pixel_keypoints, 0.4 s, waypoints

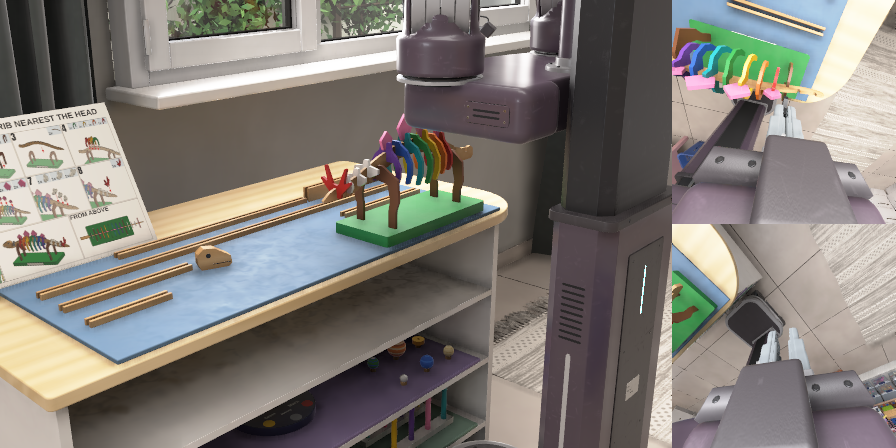R 533 -303 1752, 2 95 31, 95 -11 29, 16. L 227 -271 1711, 1 96 29, 64 -23 73, 5. Base. Camera 1280, -2 -95 -31

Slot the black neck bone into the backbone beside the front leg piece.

R752201500740287500755286500 L619261523620345522614347525 B500500500
